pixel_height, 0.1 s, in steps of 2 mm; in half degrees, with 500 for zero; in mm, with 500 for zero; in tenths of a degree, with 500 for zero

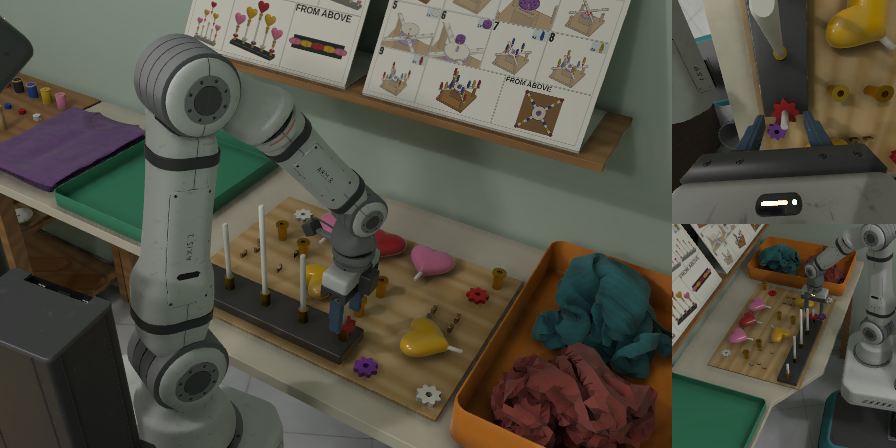R 35 814 902, -6 100 3, 53 1 85, 55. Base. Camera 1685, 1 57 82, 100 -2 0

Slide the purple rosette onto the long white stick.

R349317434508501515500
